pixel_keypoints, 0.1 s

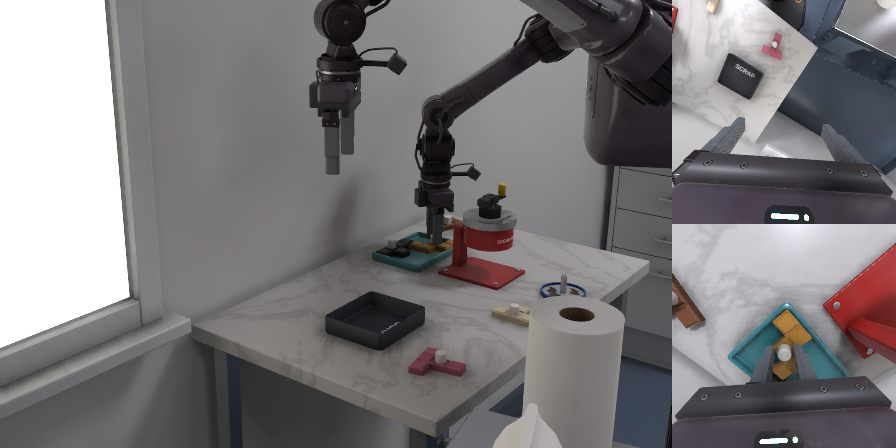R 223 28 2074, 1 94 33, 24 32 -92, 28. L 6 -105 1419, 1 95 33, -19 32 -93, 110. Base. Camera 743, 0 -94 -33

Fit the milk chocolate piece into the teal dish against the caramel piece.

R598439499 L503283500495414500511383500 B500500500
